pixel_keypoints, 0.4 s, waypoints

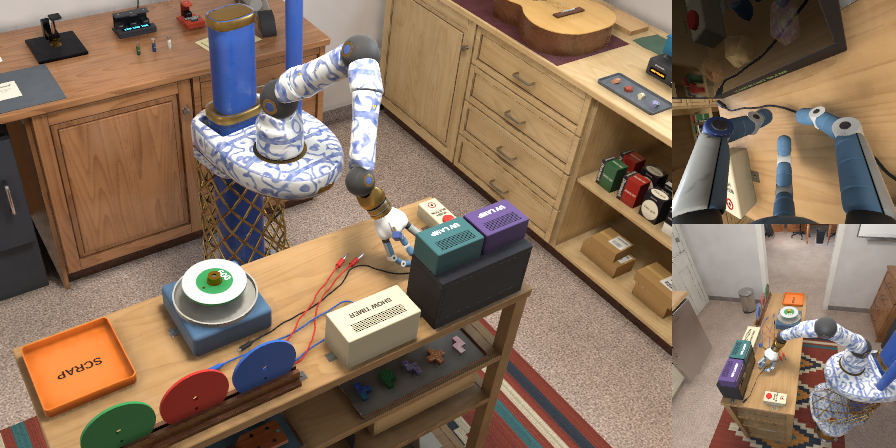R 198 80 1982, 55 74 39, -78 30 55, 32, tips 0 -24 147, 21 12 147, -21 12 146. Base. Camera 1385, 5 -76 -64

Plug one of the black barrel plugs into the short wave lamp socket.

R551515510583562511568568509i499500500m500500500 B500500500
